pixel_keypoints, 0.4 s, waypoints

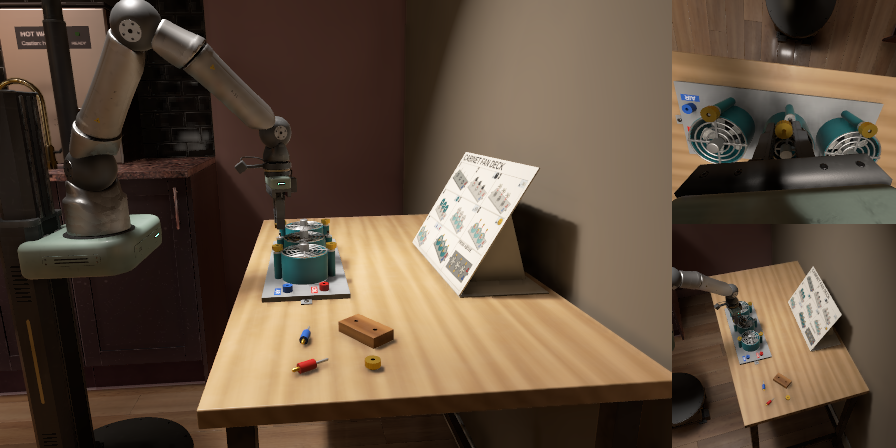R -141 -2 1161, 2 97 22, -27 -21 94, 23. Camera 374, -2 -97 -23

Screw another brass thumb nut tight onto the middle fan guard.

R441429510444501520442498501
